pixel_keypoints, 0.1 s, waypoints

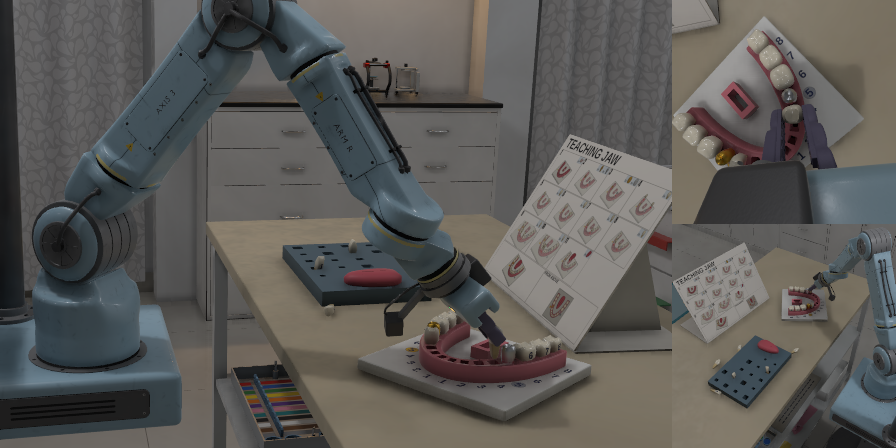R 196 136 1251, 60 73 34, 26 22 -94, 19. Base. Camera 494, 3 -97 -23

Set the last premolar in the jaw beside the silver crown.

R598561501644653499655666503 B500500500
